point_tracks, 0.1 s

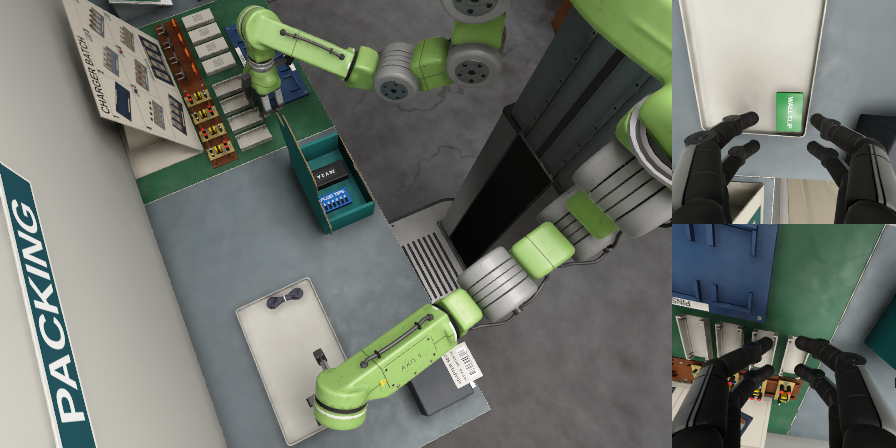R -188 -309 1170, -11 40 91, 62 74 -25, 24, tips 18 -20 146, 18 20 147, -18 20 147, -18 -20 147. L 12 348 916, 1 35 94, 88 -45 15, 57, tips 18 37 147, 18 -36 147, -18 -37 146, -18 36 146. Base. Camera 1886, -2 -36 -93
0: (260.9, 71.2, 1.061)
1: (257.8, 98.3, 1.176)
2: (267.7, 109.7, 1.165)
3: (0.018, -0.020, 0.146)
4: (0.018, 0.020, 0.147)
5: (-0.018, 0.020, 0.147)
6: (-0.018, -0.020, 0.147)
10: (340.6, 394.7, 0.803)
11: (357.3, 384.5, 0.922)
12: (324.0, 403.8, 0.910)
13: (0.018, 0.037, 0.147)
14: (0.018, -0.036, 0.147)
15: (-0.018, -0.037, 0.146)
16: (-0.018, 0.036, 0.146)
base: (0.000, 0.000, 0.000)

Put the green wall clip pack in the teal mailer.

0: (260.8, 71.3, 1.061)
1: (257.7, 98.4, 1.176)
2: (267.6, 109.8, 1.165)
5: (-0.018, 0.020, 0.146)
10: (340.3, 395.4, 0.817)
11: (356.9, 385.2, 0.936)
12: (323.8, 404.4, 0.924)
14: (0.018, -0.037, 0.147)
15: (-0.018, -0.038, 0.146)
16: (-0.018, 0.037, 0.146)
